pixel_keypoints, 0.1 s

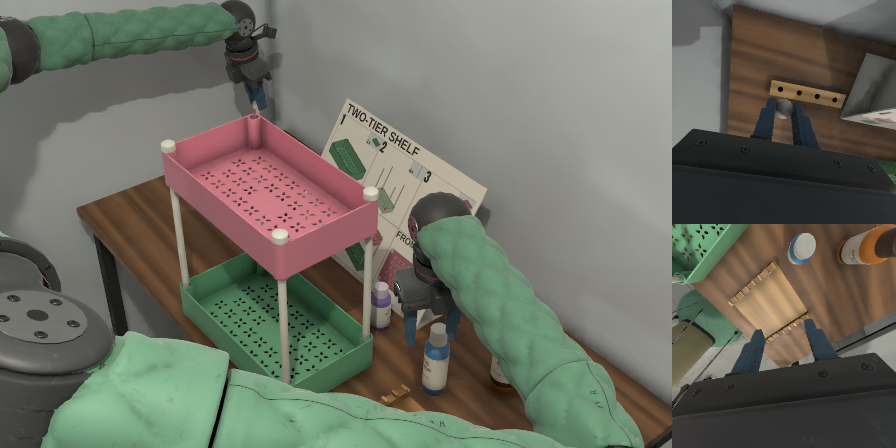R 144 166 1335, 0 80 60, 97 -15 20, 55. L -176 -276 1972, 17 71 69, 59 49 -65, 22. Base. Camera 1879, 0 -80 -60

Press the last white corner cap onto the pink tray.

R598571500 L408212482422284486417279479 B500500500
